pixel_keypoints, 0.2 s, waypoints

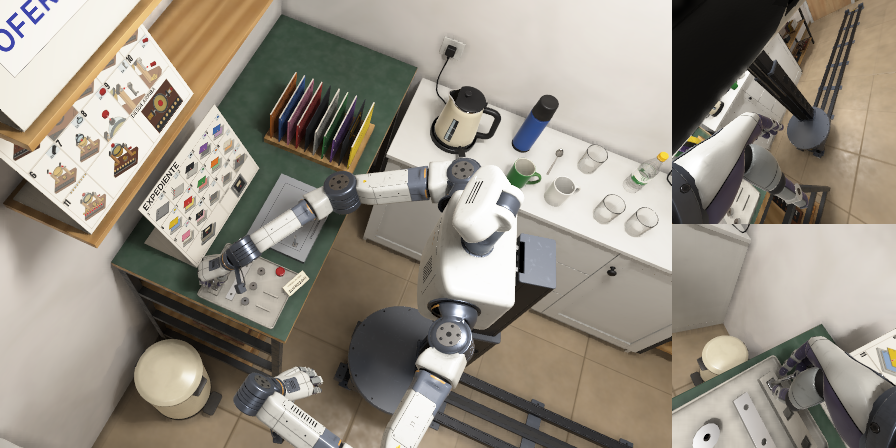R -373 183 1734, -10 46 88, -99 6 -14, 7, tips 15 31 124, 15 63 126, 7 43 74, -10 40 66, -22 39 59. L -99 442 1446, -10 45 89, -90 33 -27, 96, tips 15 12 123, 21 -106 124, 4 -106 125, -13 -107 122, -28 -104 102. Camera 1703, 10 -45 -89

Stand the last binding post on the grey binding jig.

R374567507384589507372590506t500500500i500501500m500500500r500500500l500500499 L462743500
